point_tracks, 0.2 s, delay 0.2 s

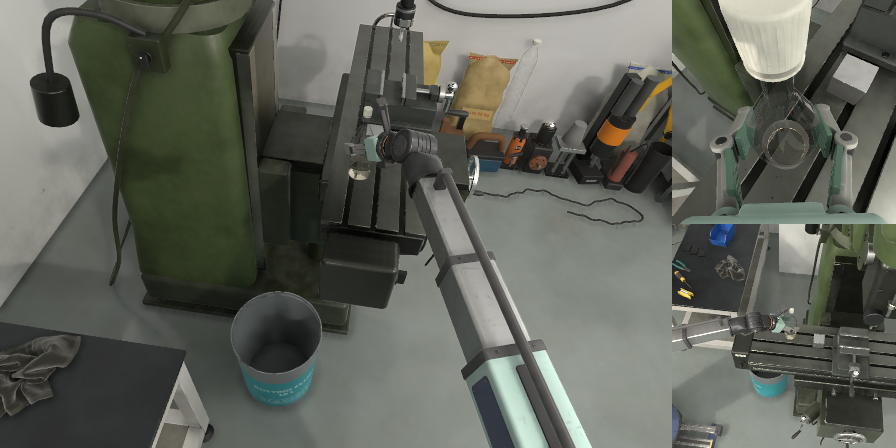R 62 -196 1092, -42 -19 89, 88 -30 35, 58. Base. Camera 1778, 8 -65 -75
0: (385.4, 145.7, 0.986)
1: (346.3, 147.8, 1.078)
2: (373.5, 140.2, 1.106)
base: (0.000, 0.000, 0.000)

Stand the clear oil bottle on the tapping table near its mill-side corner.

0: (377.4, 132.9, 0.933)
1: (336.8, 136.8, 1.025)
2: (363.7, 128.9, 1.052)
